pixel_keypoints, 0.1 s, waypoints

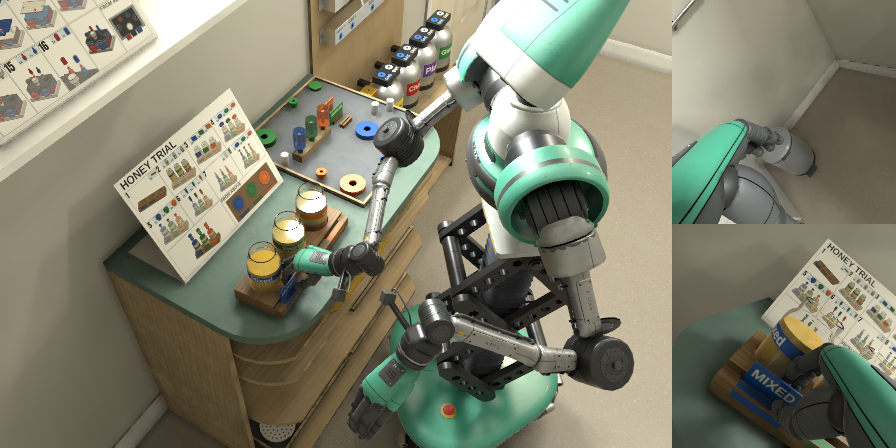R -92 142 1532, -33 56 76, -87 -50 -1, 11, tips 16 45 122, 21 72 127, 3 70 125, -9 33 68, -20 34 62. L 78 333 1196, 1 68 74, 79 -45 41, 96, tips 15 12 123, 21 -106 124, 4 -106 125, -12 -107 122, -28 -104 102. Base. Camera 2083, -1 -67 -74

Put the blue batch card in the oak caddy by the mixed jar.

R475548499467593499453581499t500499500i500500500m500500499r499500500l501500500 L543717500564741500517793500 B500500500
